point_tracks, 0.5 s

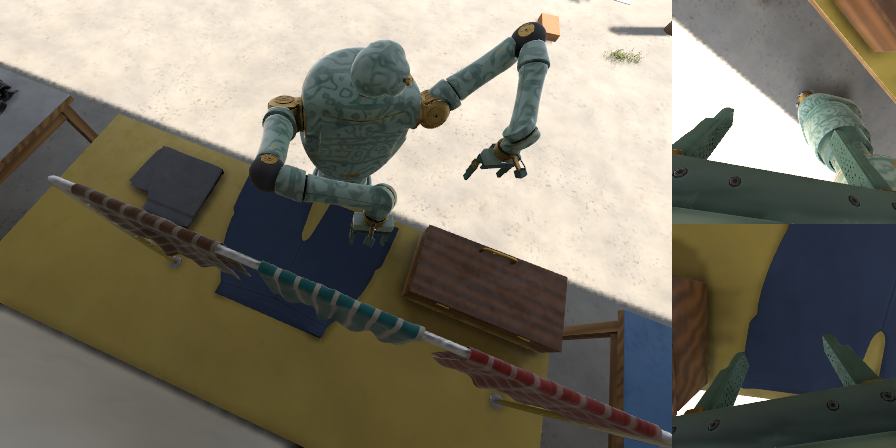R 97 53 955, -8 55 83, -100 -6 -5, 86. L 503 -168 1039, -6 40 92, -99 8 -11, 110. Base. Camera 1073, 6 -40 -92
0: (372.9, 218.3, 0.855)
1: (382.7, 240.7, 0.958)
2: (349.3, 238.8, 0.952)
10: (502.2, 152.3, 0.929)
11: (464.2, 175.0, 1.032)
12: (500.0, 172.5, 1.046)
base: (0.000, 0.000, 0.000)

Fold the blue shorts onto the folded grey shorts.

0: (356.1, 244.9, 0.854)
1: (364.7, 271.8, 0.941)
2: (334.6, 266.2, 0.942)
10: (502.1, 152.4, 0.929)
11: (464.2, 175.0, 1.032)
12: (500.0, 172.5, 1.046)
